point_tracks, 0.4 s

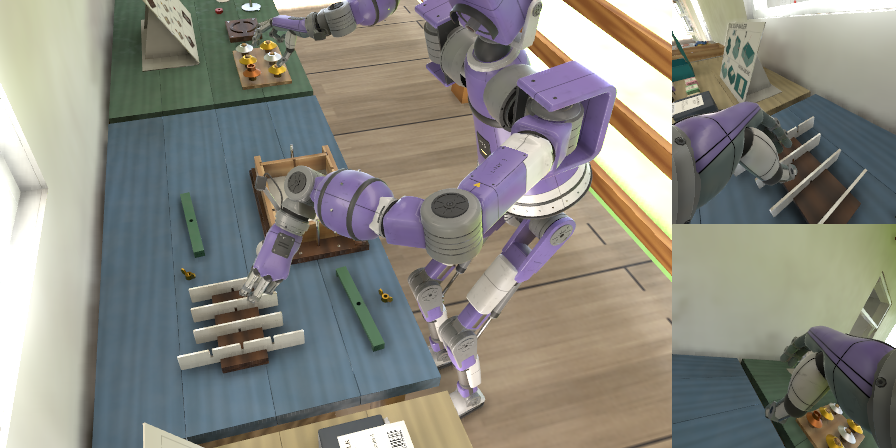R -181 -463 1542, -56 59 58, -75 -66 -5, 67, tips 15 6 124, 23 88 125, 6 88 125, -10 40 66. L -166 116 1108, -47 61 64, 8 -69 72, 26, tips 15 -26 124, 24 -67 126, 6 -67 125, -10 -40 66. Base. Camera 946, 0 -73 -69
0: (290.4, 15.1, 1.473)
1: (279.8, 61.8, 1.545)
2: (255.3, 40.0, 1.540)
3: (0.015, 0.006, 0.124)
4: (0.023, 0.088, 0.125)
5: (0.006, 0.088, 0.125)
6: (-0.010, 0.040, 0.066)
10: (274.6, 246.9, 1.032)
11: (251.5, 274.2, 1.125)
12: (247.0, 292.2, 1.092)
13: (0.015, -0.026, 0.124)
14: (0.024, -0.067, 0.126)
15: (0.006, -0.067, 0.125)
16: (-0.010, -0.040, 0.066)
base: (0.000, 0.000, 0.000)

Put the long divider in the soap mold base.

0: (290.5, 15.0, 1.472)
1: (279.8, 61.7, 1.544)
2: (255.2, 39.9, 1.540)
5: (0.006, 0.087, 0.125)
10: (271.1, 277.4, 1.005)
11: (244.5, 310.3, 1.085)
12: (246.8, 329.6, 1.053)
14: (0.024, -0.067, 0.125)
16: (-0.010, -0.040, 0.065)
